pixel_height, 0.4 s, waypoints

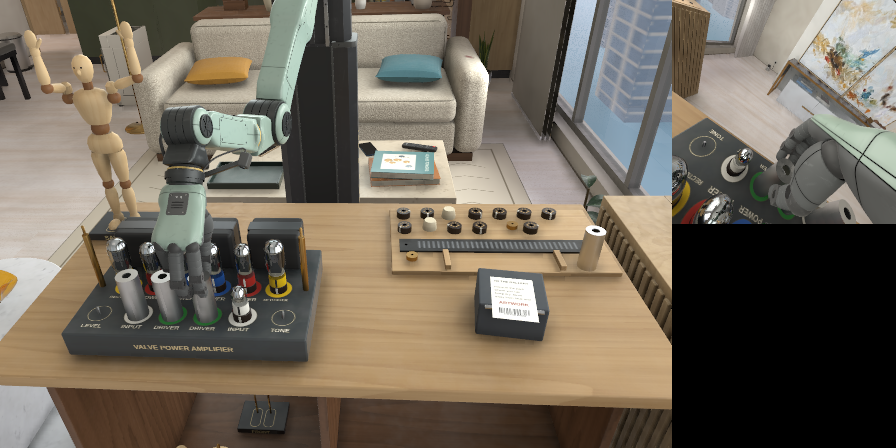R -256 557 718, 1 100 -1, -8 -1 -100, 37, tips 19 28 148, 30 84 149, 7 84 149, -14 52 68. Base. Camera 703, -2 53 85, 100 4 0

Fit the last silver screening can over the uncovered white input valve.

R224251193500493500510t501496500i500505500m501505501r500497510 B500500500
